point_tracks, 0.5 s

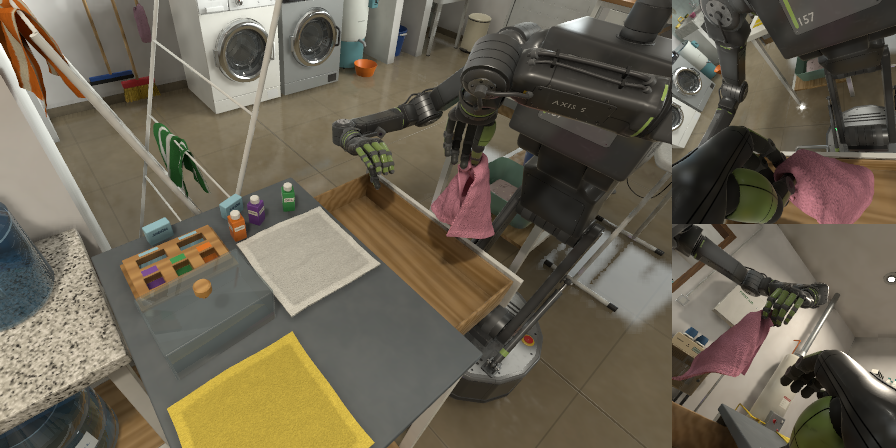R 116 -117 920, 29 92 -25, 22 -32 -92, 70, tips 15 4 124, 21 89 125, 4 90 125, -12 89 121, -28 92 108. L 252 -115 696, -2 79 61, -30 58 -76, 0, tips 23 -54 117, 20 -68 125, 5 -40 121, -13 -50 121, -28 -52 109. Base. Camera 1495, 6 -72 -70
0: (366.6, 134.1, 0.950)
1: (375.6, 183.4, 0.961)
2: (388.0, 167.6, 0.878)
3: (0.015, 0.004, 0.124)
4: (0.021, 0.089, 0.125)
5: (0.004, 0.090, 0.125)
6: (-0.012, 0.089, 0.121)
7: (-0.028, 0.092, 0.108)
10: (486.2, 98.2, 0.622)
11: (468.8, 164.3, 0.688)
12: (469.1, 159.5, 0.703)
13: (0.023, -0.054, 0.117)
14: (0.020, -0.068, 0.125)
15: (0.005, -0.040, 0.121)
16: (-0.013, -0.050, 0.121)
17: (-0.028, -0.052, 0.109)
base: (0.000, 0.000, 0.000)

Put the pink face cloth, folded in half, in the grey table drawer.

0: (366.6, 134.0, 0.950)
1: (375.6, 183.3, 0.961)
2: (387.9, 167.5, 0.878)
7: (-0.027, 0.091, 0.109)
10: (484.4, 98.4, 0.604)
11: (470.5, 165.3, 0.673)
12: (467.1, 159.6, 0.689)
13: (0.020, -0.067, 0.109)
14: (0.020, -0.053, 0.120)
15: (0.005, -0.037, 0.119)
17: (-0.028, -0.053, 0.109)
